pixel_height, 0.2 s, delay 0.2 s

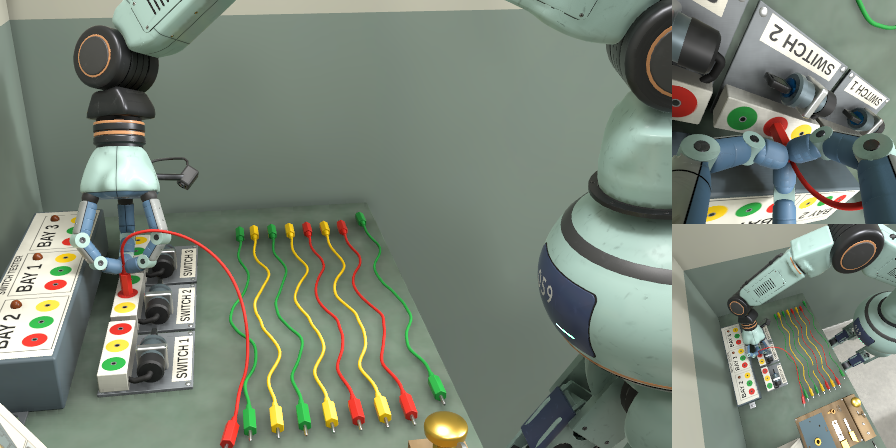R -249 430 786, 4 91 -42, 16 -42 -89, 2, tips 0 -5 129, 9 6 132, -9 5 132. Base. Camera 483, 0 42 91, 100 0 0

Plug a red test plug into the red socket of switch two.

R122270056500500500510t500490504i503502500m496502500
